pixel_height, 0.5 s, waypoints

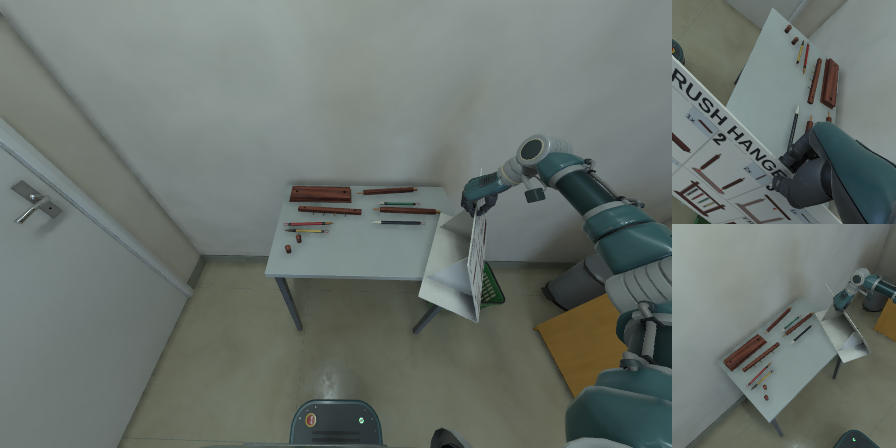R 416 486 465, 33 94 4, -89 29 34, 0, tips 14 38 124, 20 50 126, 4 50 125, -12 49 120, -27 50 109. Base. Camera 745, 0 76 66, 100 0 0

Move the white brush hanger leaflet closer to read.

R475213257500500500500t499500500i500499500m500499500r500499500l500499500 B500500500
